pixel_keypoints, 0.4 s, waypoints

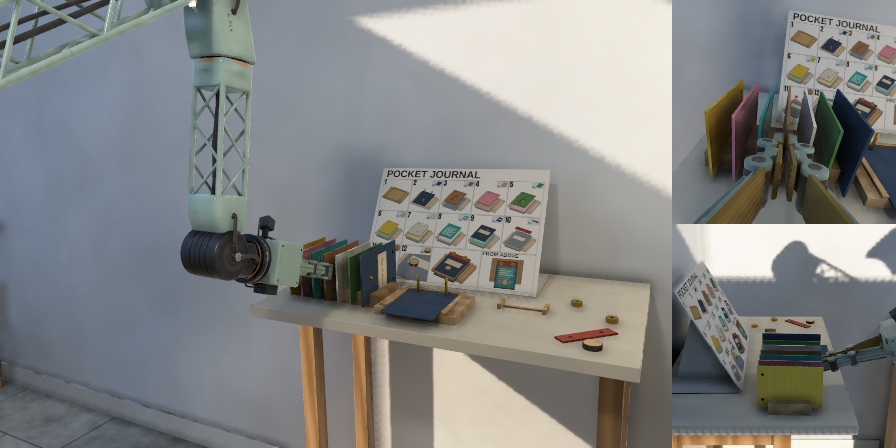R -30 102 1264, 52 15 84, 85 6 -53, 3. Base. Camera 423, -4 -98 -19

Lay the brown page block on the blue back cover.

R453552499482560497489562500 B500500500
